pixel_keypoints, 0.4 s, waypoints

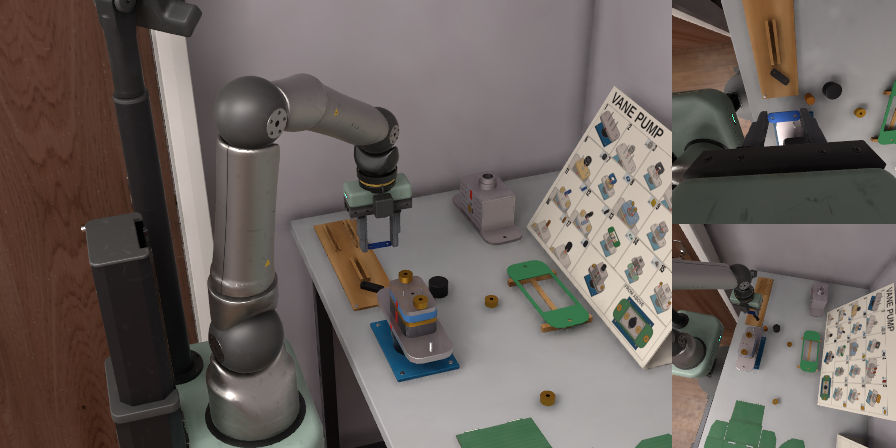R 76 31 1795, 5 84 54, 97 -17 18, 45. Base. Camera 1993, -5 -84 -54

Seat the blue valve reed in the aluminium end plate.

R563460449548554451579546451 B500500500
